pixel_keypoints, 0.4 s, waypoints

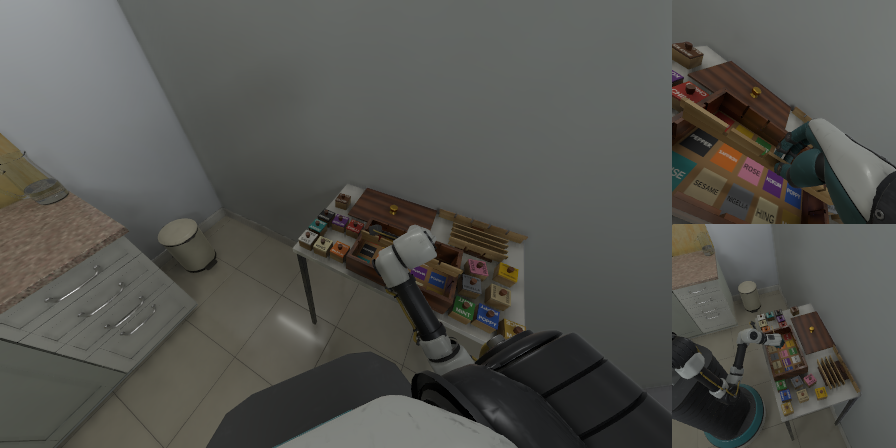R 225 81 695, 8 57 82, 50 -73 47, 0, tips 15 40 124, 25 54 125, 5 55 125, -10 40 61, -19 35 58. Base. Camera 699, 0 -68 -74

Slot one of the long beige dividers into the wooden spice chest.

R577511502568546502570538502t505535481i496486494m500484492r500500500l501500500 B500500500
